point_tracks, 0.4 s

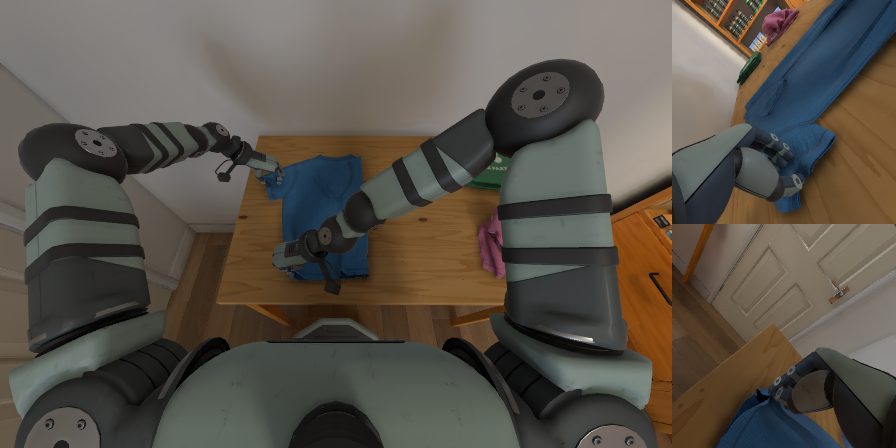R -110 110 539, -10 50 86, -99 -7 -7, 0, tips 9 37 103, 17 36 103, 2 44 108, -11 38 102. L -201 -131 707, 0 50 87, -98 17 -10, 18, tips 13 -22 104, 18 -53 106, 3 -53 105, -11 -53 102. Base. Head 0 60. Camera 563, 0 -50 -87
0: (284.4, 249.0, 0.435)
1: (293.4, 269.0, 0.540)
2: (285.0, 268.5, 0.538)
3: (0.009, 0.037, 0.103)
4: (0.017, 0.036, 0.103)
5: (0.002, 0.044, 0.108)
6: (-0.011, 0.038, 0.102)
10: (260.5, 152.2, 0.603)
11: (265.3, 182.5, 0.705)
12: (277.6, 180.6, 0.709)
13: (0.013, -0.022, 0.104)
14: (0.018, -0.053, 0.106)
15: (0.003, -0.053, 0.105)
16: (-0.011, -0.053, 0.102)
base: (0.000, 0.000, 0.000)
head: (0.001, 1.049)

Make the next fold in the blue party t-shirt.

0: (284.4, 248.9, 0.435)
1: (293.5, 268.9, 0.540)
2: (285.0, 268.4, 0.538)
3: (0.018, 0.070, 0.082)
4: (0.015, 0.018, 0.092)
5: (0.005, 0.028, 0.098)
10: (262.5, 152.5, 0.605)
11: (268.9, 182.4, 0.708)
12: (277.1, 181.1, 0.711)
13: (0.013, -0.027, 0.104)
14: (0.018, -0.044, 0.105)
15: (0.003, -0.045, 0.105)
16: (-0.011, -0.045, 0.102)
